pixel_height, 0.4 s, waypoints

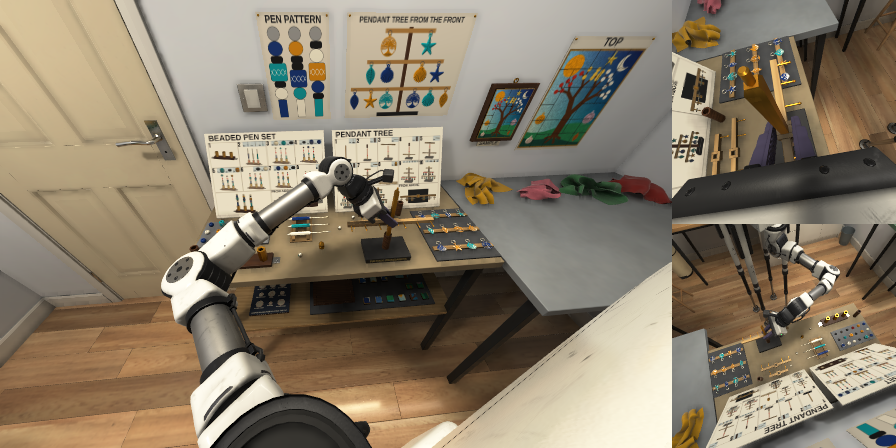R 156 407 487, 71 71 6, 9 -1 -100, 21. Base. Camera 543, 0 66 75, 100 0 0

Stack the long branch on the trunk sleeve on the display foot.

R388229096500500501479 B500500500
